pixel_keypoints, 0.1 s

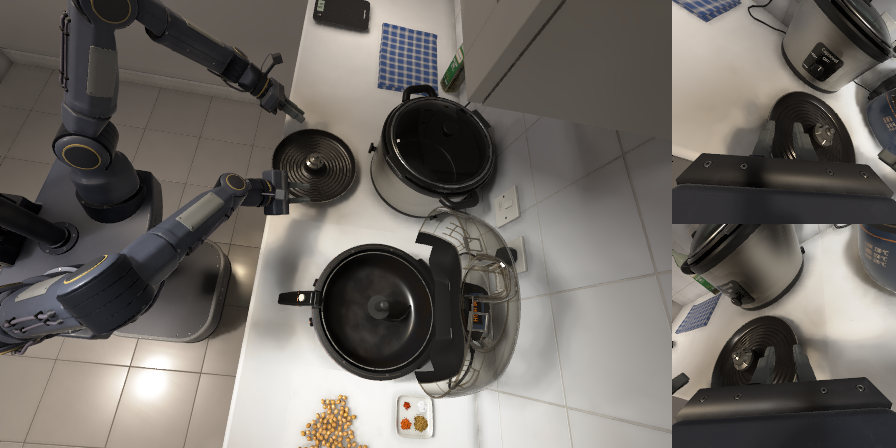R -86 -85 868, 68 -7 73, 3 100 7, 26. L -109 -327 955, 73 40 56, 13 71 -69, 26. Camera 880, 13 -35 -93

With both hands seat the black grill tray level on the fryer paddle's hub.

R436459518471446516471471516 L433303519
